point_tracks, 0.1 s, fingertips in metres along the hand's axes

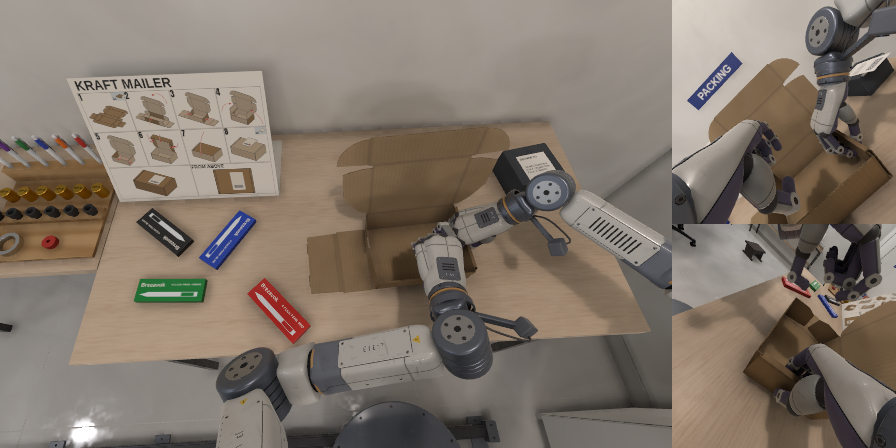R 292 57 752, 1 47 88, -99 14 -6, 4, tips 15 40 124, 21 59 125, 4 60 125, -12 61 121, -28 58 109. L 188 58 636, -3 -1 100, -7 100 0, 26, tips 17 -18 106, 16 -75 108, 6 -43 74, -10 -40 66, -21 -39 60. Base. Camera 728, -2 -47 -88
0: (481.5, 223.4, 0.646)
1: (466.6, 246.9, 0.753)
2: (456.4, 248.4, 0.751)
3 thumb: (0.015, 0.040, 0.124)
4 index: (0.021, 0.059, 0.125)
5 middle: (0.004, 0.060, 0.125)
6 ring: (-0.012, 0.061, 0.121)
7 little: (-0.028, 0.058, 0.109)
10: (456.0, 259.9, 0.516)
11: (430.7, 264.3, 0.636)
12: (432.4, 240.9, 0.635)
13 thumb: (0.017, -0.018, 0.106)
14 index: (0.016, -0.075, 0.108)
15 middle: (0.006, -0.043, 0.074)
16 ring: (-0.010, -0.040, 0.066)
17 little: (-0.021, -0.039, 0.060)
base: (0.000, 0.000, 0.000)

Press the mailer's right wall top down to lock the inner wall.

0: (481.6, 223.4, 0.646)
1: (465.7, 247.0, 0.753)
2: (457.4, 248.2, 0.751)
3 thumb: (0.016, 0.051, 0.119)
4 index: (0.021, 0.050, 0.122)
5 middle: (0.004, 0.058, 0.124)
7 little: (-0.027, 0.057, 0.109)
10: (467.9, 265.1, 0.511)
11: (440.2, 266.8, 0.632)
12: (438.4, 243.6, 0.630)
13 thumb: (0.016, -0.019, 0.106)
14 index: (0.016, -0.076, 0.107)
15 middle: (0.006, -0.043, 0.073)
